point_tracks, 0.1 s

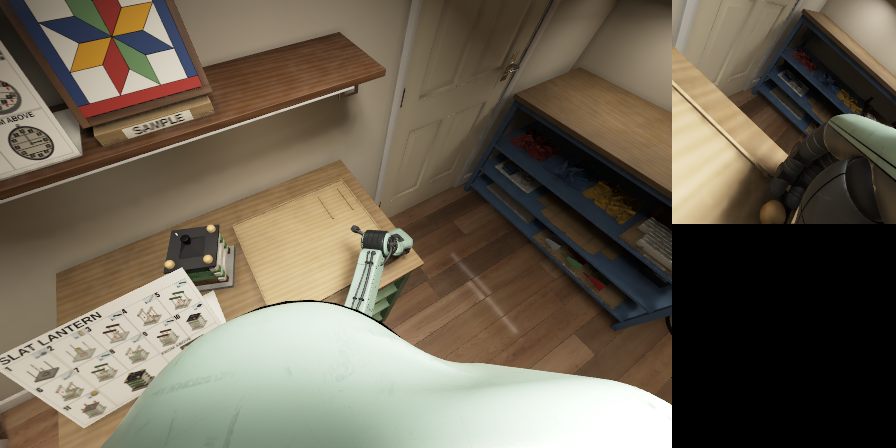R 195 103 1008, 0 56 83, 78 -52 35, 26, tips 19 34 148, 31 78 150, 8 79 150, -13 49 80. Base. Camera 936, 0 -55 -83
0: (395.0, 234.3, 0.908)
1: (384.5, 255.3, 1.000)
2: (393.5, 248.2, 1.016)
3: (0.019, 0.034, 0.148)
4: (0.031, 0.078, 0.150)
5: (0.008, 0.079, 0.150)
6: (-0.013, 0.049, 0.080)
base: (0.000, 0.000, 0.000)

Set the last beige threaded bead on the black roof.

0: (394.2, 235.9, 0.917)
1: (383.9, 256.3, 1.009)
2: (392.7, 249.3, 1.025)
3: (0.019, 0.033, 0.148)
5: (0.009, 0.078, 0.149)
6: (-0.014, 0.049, 0.080)
